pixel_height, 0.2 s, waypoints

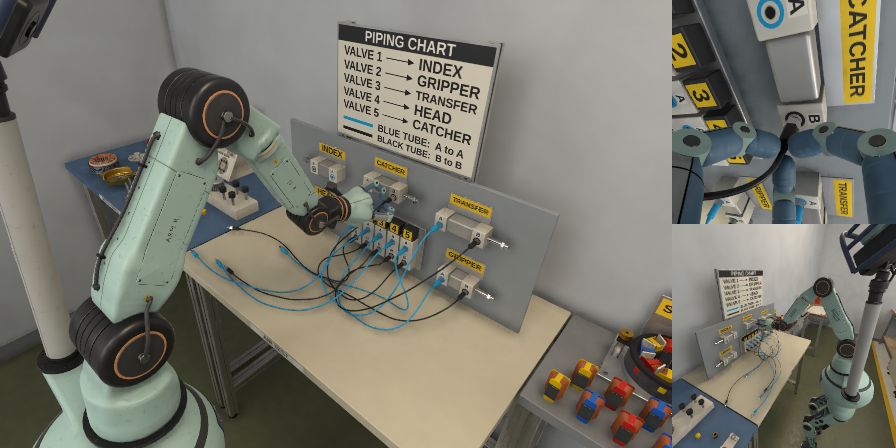R 126 547 931, 73 26 63, 58 -72 -37, 9, tips 0 -12 133, 11 6 133, -11 7 133. Base. Camera 799, 0 55 84, 100 0 0

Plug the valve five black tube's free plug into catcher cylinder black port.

R385202252500500500492t500504500i497498500m504497500 B500500500
